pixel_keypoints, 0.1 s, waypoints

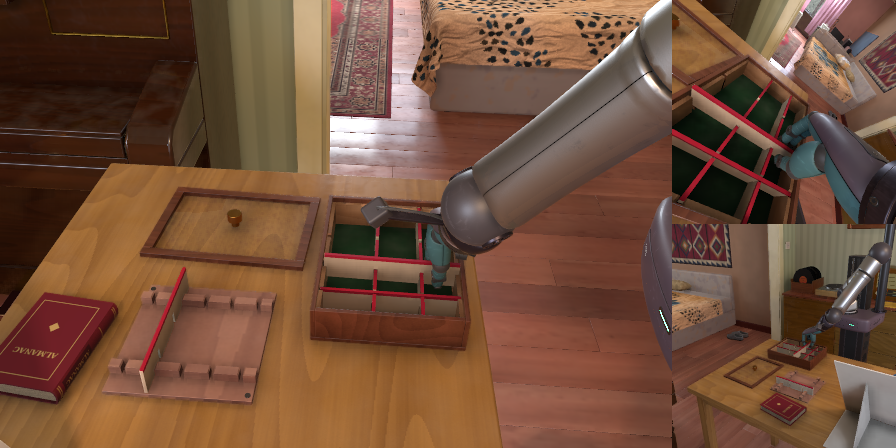R 134 67 850, -1 76 65, 9 -64 76, 0, tips 15 39 124, 24 54 125, 7 55 126, -10 43 56, -22 42 51. Camera 589, 1 -81 -59

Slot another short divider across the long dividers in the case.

R611458495601579488601554499t500494500i500506500m500506500r500498502l500500502
